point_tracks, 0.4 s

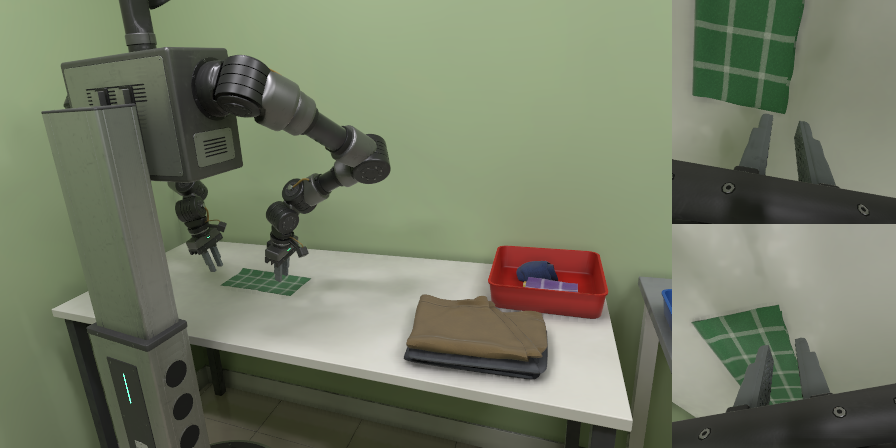R -166 154 1422, -7 83 55, -47 46 -75, 24. L -398 138 1541, 28 89 36, -46 46 -76, 24. Base. Camera 636, -8 -95 -30
0: (281.1, 241.7, 1.356)
1: (284.7, 269.7, 1.439)
2: (276.7, 277.4, 1.406)
10: (200.7, 232.7, 1.497)
11: (210.4, 268.1, 1.525)
12: (219.1, 261.1, 1.558)
base: (0.000, 0.000, 0.000)

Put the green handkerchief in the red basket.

0: (281.9, 241.0, 1.360)
1: (285.1, 269.3, 1.441)
2: (277.4, 277.0, 1.407)
10: (201.4, 232.3, 1.498)
11: (211.0, 267.8, 1.524)
12: (219.5, 260.9, 1.558)
